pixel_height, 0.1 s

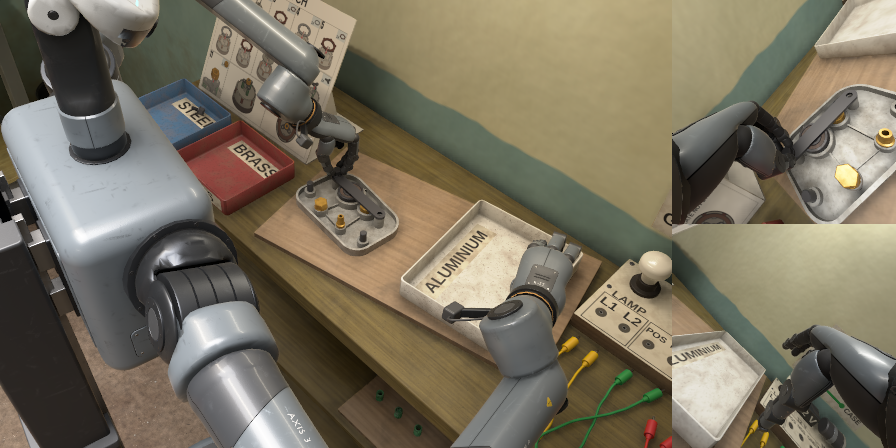R 307 773 633, 31 85 42, 37 -52 77, 96, tips 17 -13 122, 29 106 123, 6 107 125, -18 107 121. L 19 898 1024, -1 100 0, -90 -1 -43, 9, tips 17 -33 123, 25 -58 124, 6 -59 125, -13 -41 58. Camera 969, 1 72 70, 100 -2 0

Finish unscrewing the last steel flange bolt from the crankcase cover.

R536282196t500500500i500500500m500500500r500500500 L337166072501470500491t501490497i500504499m500505497r500500500
